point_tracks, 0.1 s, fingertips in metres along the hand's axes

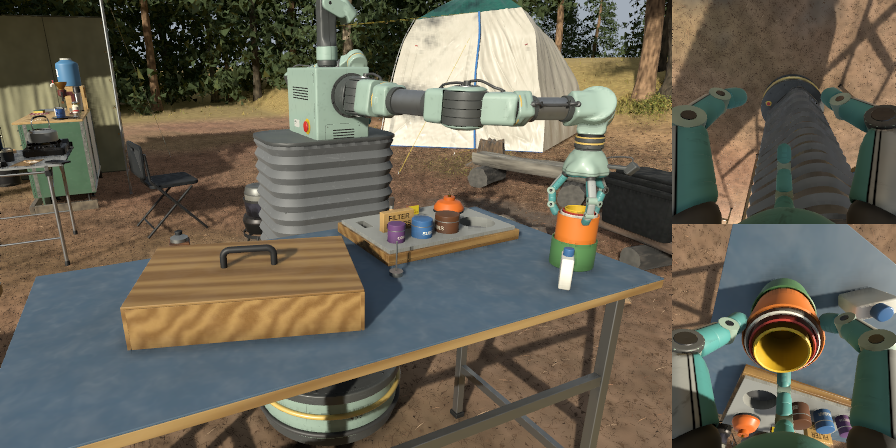R 564 -26 1098, 2 95 32, -93 13 -34, 81, tips 0 -49 146, 41 24 146, -42 24 146. L 85 -430 1980, 2 95 32, 99 -5 10, 85, tips 0 51 147, 44 -26 146, -44 -25 147. Base. Camera 462, -2 -95 -32
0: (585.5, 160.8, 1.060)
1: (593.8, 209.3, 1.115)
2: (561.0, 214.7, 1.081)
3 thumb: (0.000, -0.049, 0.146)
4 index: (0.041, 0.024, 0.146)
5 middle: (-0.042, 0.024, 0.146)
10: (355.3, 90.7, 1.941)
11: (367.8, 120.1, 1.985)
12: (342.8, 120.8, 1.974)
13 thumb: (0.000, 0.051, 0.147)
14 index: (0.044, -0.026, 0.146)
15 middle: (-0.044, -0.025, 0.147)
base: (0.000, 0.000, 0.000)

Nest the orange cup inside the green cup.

0: (583.1, 173.7, 1.070)
1: (589.2, 221.5, 1.123)
2: (561.4, 226.4, 1.094)
3 thumb: (0.000, -0.034, 0.144)
4 index: (0.022, 0.012, 0.142)
5 middle: (-0.022, 0.011, 0.142)
10: (355.3, 90.7, 1.941)
11: (367.8, 120.1, 1.985)
12: (342.8, 120.8, 1.975)
